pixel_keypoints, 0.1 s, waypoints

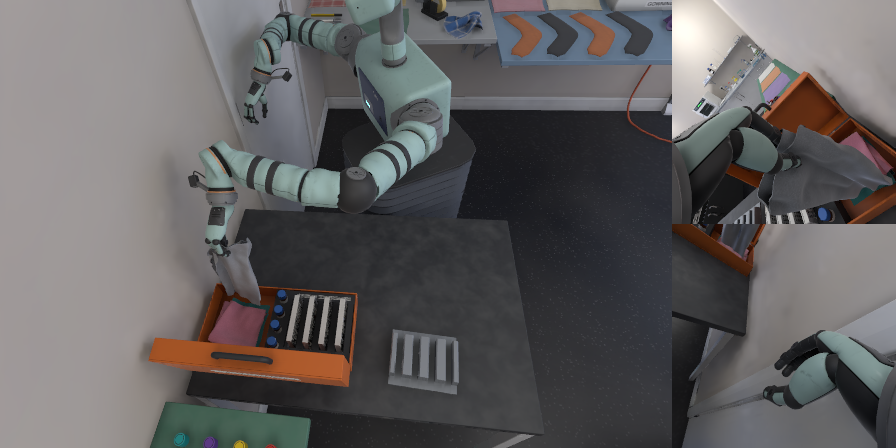R -249 -346 1257, 8 59 81, -67 63 -39, 24, tips 13 21 105, 18 57 105, 4 58 105. L -253 61 872, 6 68 73, 9 -73 67, 0, tips 14 -30 106, 18 -42 105, 5 -39 106. Base. Camera 1010, -8 -59 -80

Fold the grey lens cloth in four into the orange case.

R414293500429334501417347498t500500500i500500500m500501500 L376491519393538519391548520t502475490i498514494m499508495 B500500499
